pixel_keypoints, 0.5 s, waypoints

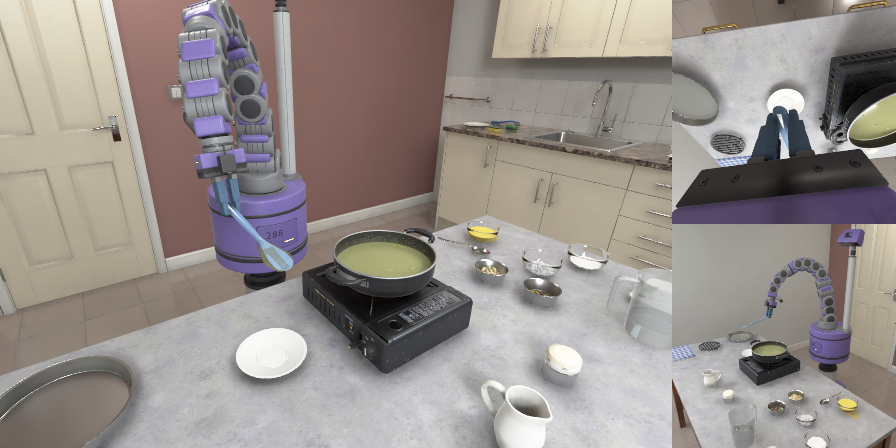R -231 -34 814, 14 96 22, 79 -24 56, 16. Base. Camera 583, 0 -92 -40

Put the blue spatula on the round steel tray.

R311460453311547453322546430 B500500500
